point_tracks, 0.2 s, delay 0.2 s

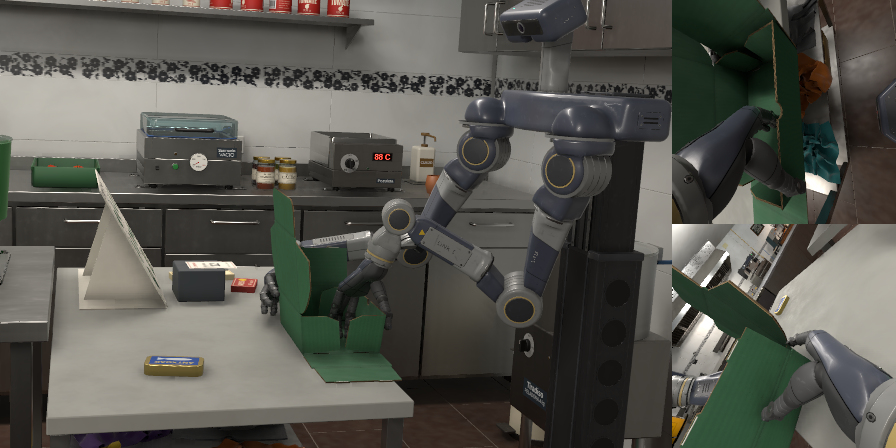R -81 141 2074, 59 23 -77, -80 24 -55, 96, tips 15 -12 123, 21 107 123, 4 126 121, -15 133 109, -31 107 100. L 60 211 1923, 5 96 -26, 75 -21 -63, 96, tips 16 8 123, 21 -100 125, 3 -107 126, -13 -107 122, -28 -104 102. Base. Camera 544, 5 -99 -16
0: (268.3, 272.5, 2.166)
1: (319.6, 280.0, 2.105)
2: (275.9, 295.0, 2.042)
3: (0.015, -0.012, 0.123)
4: (0.021, 0.107, 0.123)
5: (0.004, 0.126, 0.121)
6: (-0.015, 0.133, 0.109)
7: (-0.031, 0.107, 0.100)
10: (361.3, 269.4, 1.954)
11: (387.2, 323.0, 1.886)
12: (343.2, 331.2, 1.959)
13: (0.016, 0.008, 0.123)
14: (0.021, -0.100, 0.125)
15: (0.003, -0.107, 0.126)
16: (-0.013, -0.107, 0.122)
17: (-0.028, -0.104, 0.102)
base: (0.000, 0.000, 0.000)

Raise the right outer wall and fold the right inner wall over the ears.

0: (270.3, 269.6, 2.165)
1: (318.1, 267.2, 2.091)
2: (277.0, 295.1, 2.043)
3: (0.015, -0.011, 0.123)
4: (0.021, 0.106, 0.124)
6: (-0.016, 0.133, 0.109)
7: (-0.032, 0.110, 0.098)
10: (360.9, 276.9, 1.955)
11: (386.6, 328.9, 1.887)
12: (348.5, 339.2, 1.950)
13: (0.015, 0.007, 0.123)
14: (0.025, -0.091, 0.127)
15: (0.004, -0.107, 0.126)
16: (-0.012, -0.107, 0.122)
